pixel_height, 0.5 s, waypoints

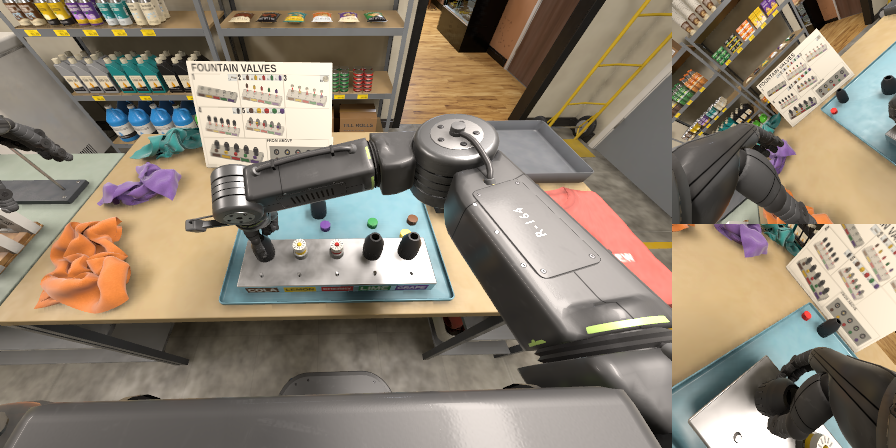R -162 445 275, 5 96 -29, -18 29 94, 38, tips 7 14 104, 21 64 105, 6 66 105, -9 34 48, -18 34 43. L -407 222 245, 0 100 0, 3 0 -100, 81, tips 13 10 103, 18 -89 104, 3 -89 105, -11 -90 102, -24 -88 86. Base. Head -1 53. Camera 529, 0 80 60, 100 0 0

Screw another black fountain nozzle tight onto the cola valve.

R261245084499506499485t512514498i497492499m499491498r500501499l500501499 L036176307 B500500500
